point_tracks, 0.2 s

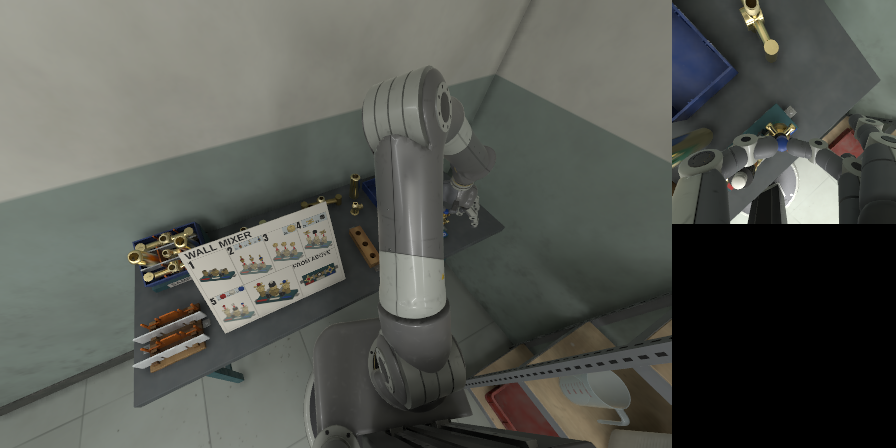R 402 -47 885, 17 43 89, 94 21 -28, 10, tips 0 -20 158, 30 93 177, 0 13 160, -30 94 176. Camera 821, 0 -59 -80
0: (455.0, 192.2, 0.778)
1: (441.8, 209.3, 0.889)
2: (450.6, 210.9, 0.881)
3: (0.000, -0.020, 0.158)
4: (0.030, 0.093, 0.177)
5: (0.000, 0.013, 0.160)
6: (-0.030, 0.094, 0.176)

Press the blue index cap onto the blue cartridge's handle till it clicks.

0: (455.0, 192.2, 0.779)
1: (443.2, 209.6, 0.888)
2: (449.1, 210.7, 0.882)
3: (0.000, -0.010, 0.153)
5: (0.000, 0.000, 0.153)
6: (-0.030, 0.093, 0.177)
